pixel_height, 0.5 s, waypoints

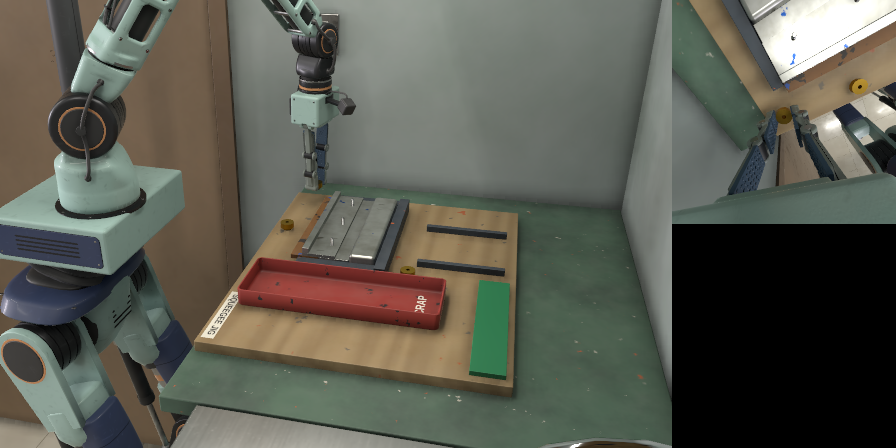R -41 569 1371, -1 100 0, -44 0 -90, 25. Base. Camera 644, 0 44 90, 100 0 0

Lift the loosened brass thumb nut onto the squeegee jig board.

R315190044500523500491 B500500500
